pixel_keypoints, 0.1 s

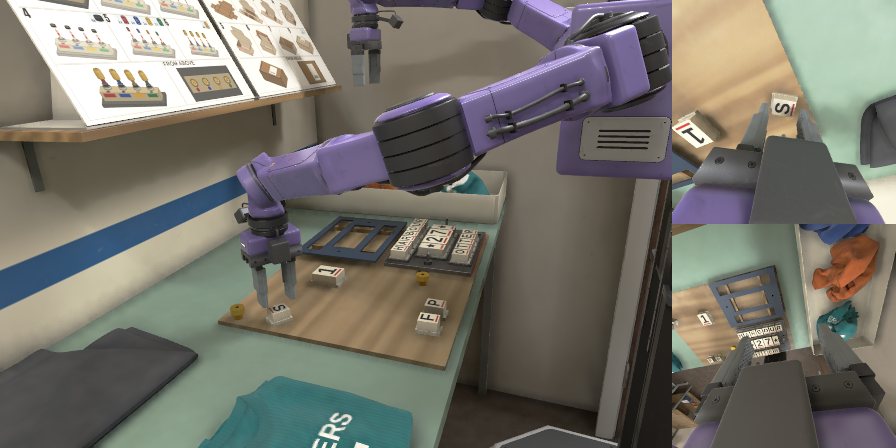R 81 -372 1203, 5 94 33, 44 -32 84, 94. L -106 126 833, 5 94 33, -87 21 -45, 42. Base. Camera 452, -5 -94 -33

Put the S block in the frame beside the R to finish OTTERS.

R528210500 L433518504424618504456604504 B500500500
